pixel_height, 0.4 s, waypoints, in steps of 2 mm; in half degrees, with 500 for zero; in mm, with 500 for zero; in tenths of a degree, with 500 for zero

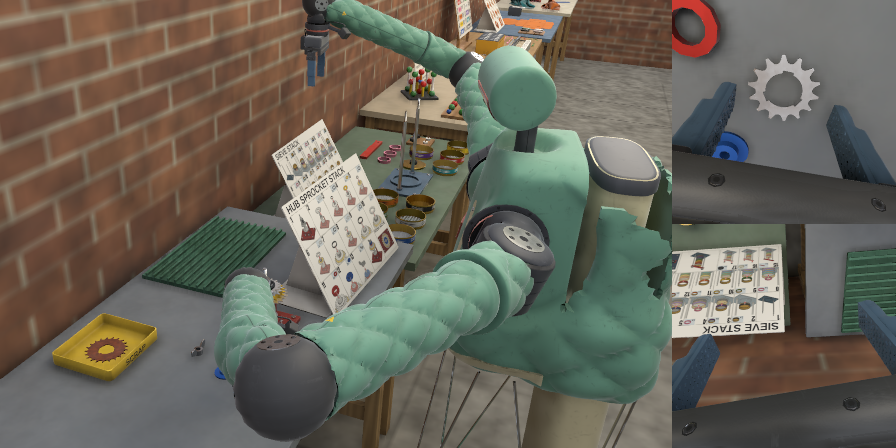R -38 477 1935, 0 100 0, -20 0 -98, 110. L -138 878 1074, 0 100 0, -36 0 -93, 73. Base. Camera 1738, 2 44 90, 100 -4 0

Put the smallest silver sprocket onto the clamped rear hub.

R315076630500500500500 L248390416 B500500500
